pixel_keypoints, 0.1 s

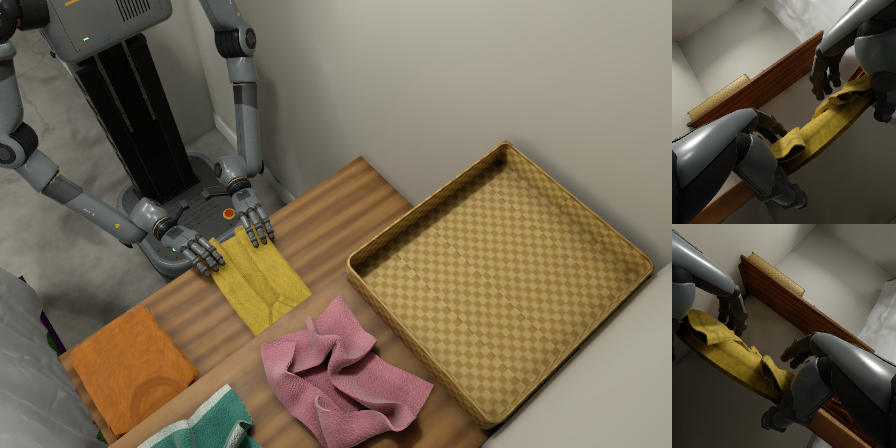R -314 101 1347, 60 76 24, 46 -8 -88, 78, tips 17 0 124, 28 94 125, 6 95 124, -17 93 121. L -209 39 1400, 37 91 17, -27 -7 96, 82, tips 16 3 124, 28 -96 125, 6 -97 124, -17 -96 121. Base. Camera 2010, 2 -49 -87

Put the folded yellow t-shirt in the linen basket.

R343501500369555498378554503t500506500i500496500m500497500r501497500 L400454501416514496421518505t501486501i499508501m500505500r501506500 B500500500
